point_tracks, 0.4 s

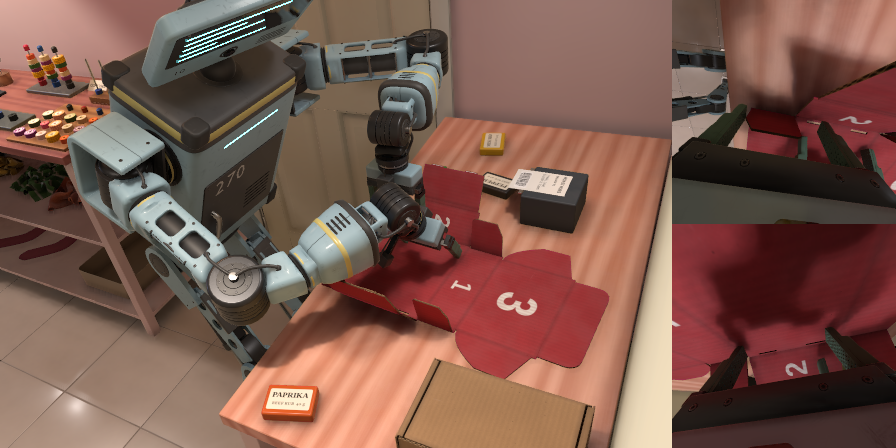R 197 43 1234, 44 34 83, -81 -24 53, 109. L 137 -25 1303, 15 80 59, 81 24 -54, 100. Base. Camera 1672, -15 -79 -59
0: (410.1, 223.9, 1.135)
1: (458.2, 251.9, 1.200)
2: (402.6, 235.7, 1.269)
10: (392.2, 164.9, 1.233)
11: (421.4, 218.0, 1.271)
12: (374.3, 205.3, 1.335)
base: (0.000, 0.000, 0.000)

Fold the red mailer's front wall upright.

0: (410.7, 228.5, 1.144)
1: (458.0, 257.1, 1.208)
2: (402.7, 240.6, 1.277)
10: (399.5, 162.2, 1.217)
11: (428.8, 216.0, 1.255)
12: (380.8, 203.3, 1.319)
